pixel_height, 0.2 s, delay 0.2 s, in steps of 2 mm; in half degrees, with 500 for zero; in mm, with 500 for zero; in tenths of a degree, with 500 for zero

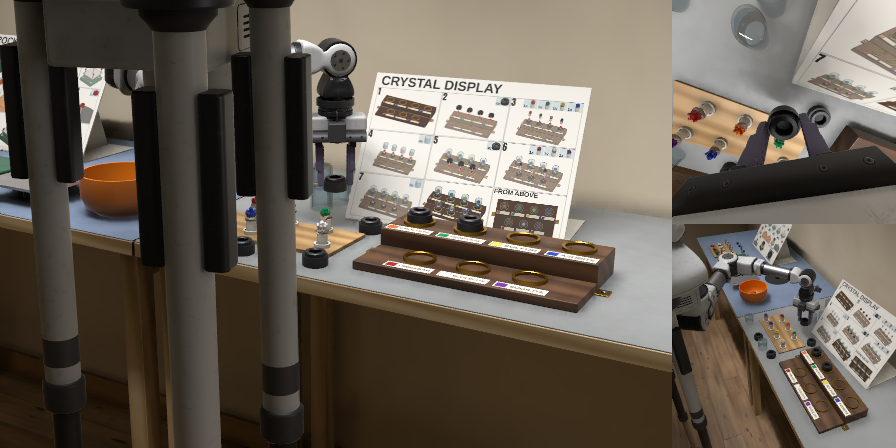R 1 461 1785, 0 100 1, 100 0 9, 42. Base. Camera 1355, 0 29 96, 100 0 0

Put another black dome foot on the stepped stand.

R381180452500515500497 B500500500
